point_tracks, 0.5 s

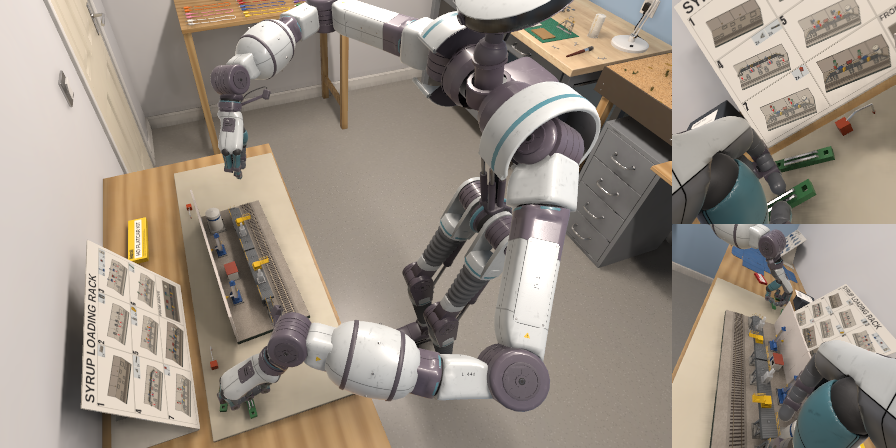R -285 -164 1343, 0 68 74, -11 73 -67, 10, tips 22 36 153, 23 80 155, 8 55 92. L -203 404 1057, 1 68 73, 91 -30 27, 1, tips 24 -42 133, 27 -73 135, 8 -54 83. Base. Camera 1958, -1 -68 -74
0: (232.1, 134.5, 1.255)
1: (240.3, 164.4, 1.353)
2: (237.7, 171.1, 1.333)
3: (0.022, 0.036, 0.153)
4: (0.023, 0.080, 0.155)
5: (0.008, 0.055, 0.092)
10: (239.5, 373.5, 0.969)
11: (252.2, 394.2, 1.060)
12: (243.5, 397.8, 1.054)
13: (0.024, -0.042, 0.133)
14: (0.027, -0.073, 0.135)
15: (0.008, -0.054, 0.083)
base: (0.000, 0.000, 0.000)

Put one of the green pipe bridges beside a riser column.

0: (232.1, 134.6, 1.255)
1: (240.3, 164.5, 1.353)
2: (237.7, 171.1, 1.333)
10: (239.2, 372.9, 0.967)
11: (251.8, 393.7, 1.058)
12: (243.5, 397.2, 1.052)
13: (0.025, -0.048, 0.131)
14: (0.027, -0.068, 0.133)
15: (0.009, -0.055, 0.079)
